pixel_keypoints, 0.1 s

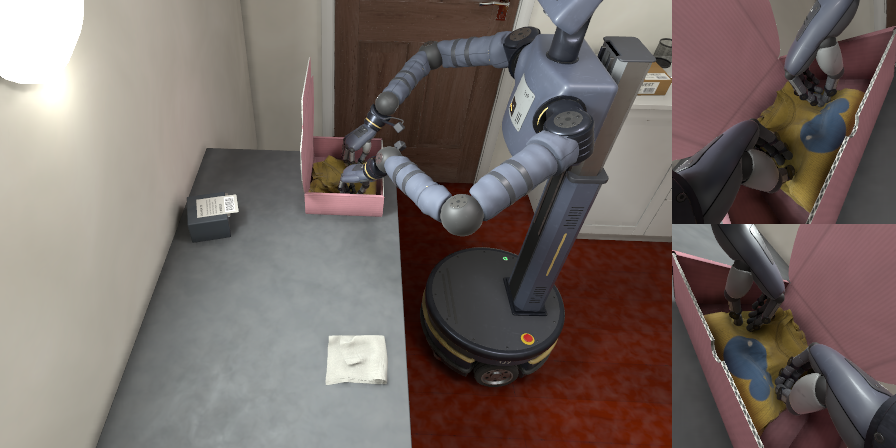R 67 -188 1690, -4 75 66, -87 30 -39, 0, tips 15 43 122, 21 53 124, 4 55 124, -13 53 122, -27 54 109. L 61 -98 1597, -3 67 74, 82 44 -36, 7, tips 15 -36 124, 21 -58 125, 4 -57 126, -12 -58 122, -27 -60 110. Base. Camera 1879, 1 -71 -70

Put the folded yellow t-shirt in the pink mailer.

R523366499t501505499i499497499m500499500r500500500l500500500 L522406501524454500515447502t500501501i500500501m501500500r500500500 B500500500
